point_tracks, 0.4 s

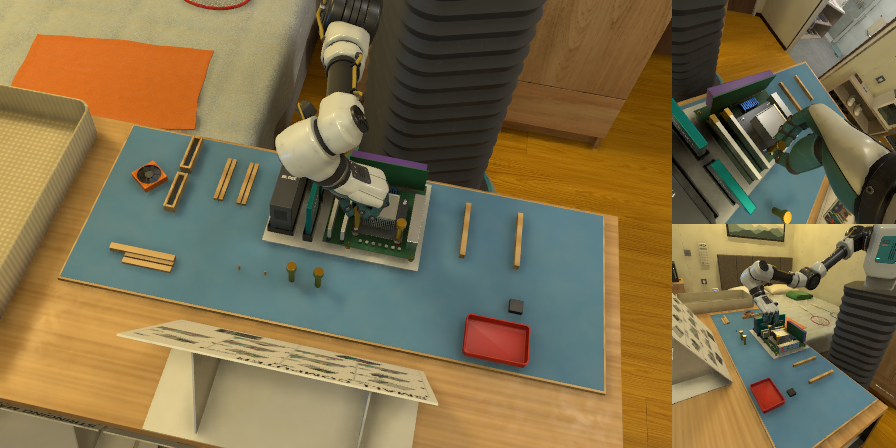R 39 -26 1225, -8 57 82, 98 -11 16, 11, tips 15 33 124, 24 60 125, 6 58 125, -10 43 58, -22 41 52. Base. Camera 1113, 5 -55 -83
0: (365.1, 164.6, 1.127)
1: (348.8, 209.2, 1.223)
2: (366.2, 207.3, 1.228)
3: (0.015, 0.033, 0.124)
4: (0.024, 0.060, 0.125)
5: (0.006, 0.058, 0.125)
6: (-0.010, 0.043, 0.058)
7: (-0.022, 0.041, 0.052)
base: (0.000, 0.000, 0.000)

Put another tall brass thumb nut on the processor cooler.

0: (365.8, 169.9, 1.126)
1: (351.3, 210.1, 1.227)
2: (362.5, 208.9, 1.230)
3: (0.015, 0.039, 0.122)
4: (0.023, 0.058, 0.124)
5: (0.006, 0.055, 0.123)
